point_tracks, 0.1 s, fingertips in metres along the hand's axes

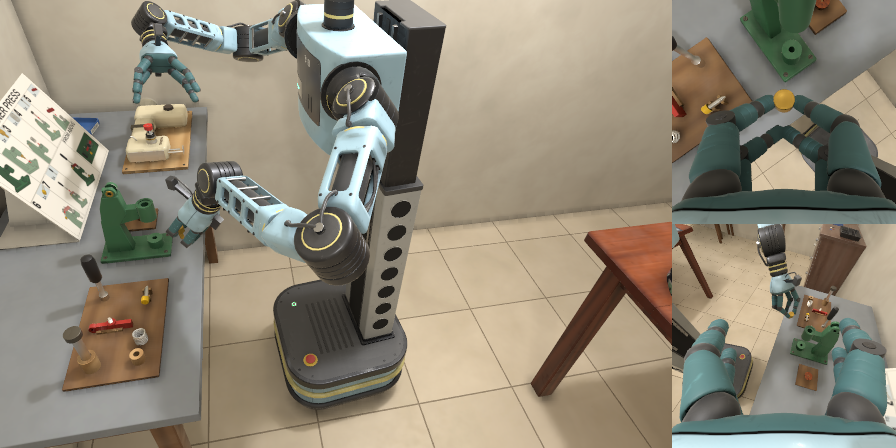R -396 -307 1037, 31 90 -31, -88 15 -45, 112, tips 19 -66 131, 19 66 131, -19 66 131, -19 -66 131. L -334 21 992, -52 48 70, 41 -58 70, 15, tips 18 16 131, 19 -15 130, -19 -6 127, -19 4 127. Base. Camera 1574, 4 -75 -66
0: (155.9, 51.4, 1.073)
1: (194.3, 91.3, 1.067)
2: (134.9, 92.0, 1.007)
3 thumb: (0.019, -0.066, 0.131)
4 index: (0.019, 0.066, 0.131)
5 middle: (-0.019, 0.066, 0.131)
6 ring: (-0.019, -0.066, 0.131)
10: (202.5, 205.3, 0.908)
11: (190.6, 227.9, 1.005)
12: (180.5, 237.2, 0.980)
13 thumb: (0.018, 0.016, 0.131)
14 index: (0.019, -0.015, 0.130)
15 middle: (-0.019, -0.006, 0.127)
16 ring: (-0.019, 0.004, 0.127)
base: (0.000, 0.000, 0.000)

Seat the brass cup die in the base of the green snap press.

0: (155.8, 51.5, 1.074)
1: (194.1, 91.3, 1.067)
2: (134.8, 92.0, 1.007)
10: (187.1, 212.3, 0.948)
11: (175.8, 234.0, 1.042)
12: (169.6, 239.0, 1.028)
13 thumb: (0.018, -0.004, 0.122)
14 index: (0.017, 0.016, 0.112)
15 middle: (-0.019, 0.013, 0.116)
16 ring: (-0.019, -0.014, 0.115)
